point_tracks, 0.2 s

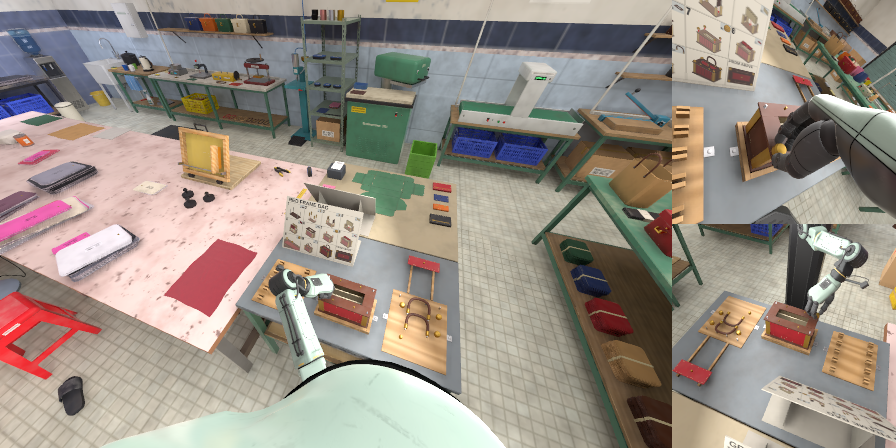R -66 287 912, 0 69 72, 88 -34 34, 15, tips 20 39 148, 31 74 150, 7 73 150, -13 51 67. Base. Head 23 46. Camera 1011, 0 -70 -72
0: (317.3, 278.4, 0.826)
1: (314.9, 295.5, 0.906)
2: (322.7, 291.6, 0.918)
3: (0.020, 0.039, 0.148)
4: (0.031, 0.074, 0.150)
5: (0.007, 0.073, 0.150)
6: (-0.013, 0.051, 0.067)
base: (0.000, 0.000, 0.000)
head: (0.401, 0.798)

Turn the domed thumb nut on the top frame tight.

0: (317.3, 277.8, 0.827)
1: (316.4, 293.5, 0.912)
2: (321.4, 292.9, 0.914)
3: (0.022, 0.051, 0.145)
4: (0.030, 0.067, 0.148)
5: (0.007, 0.069, 0.148)
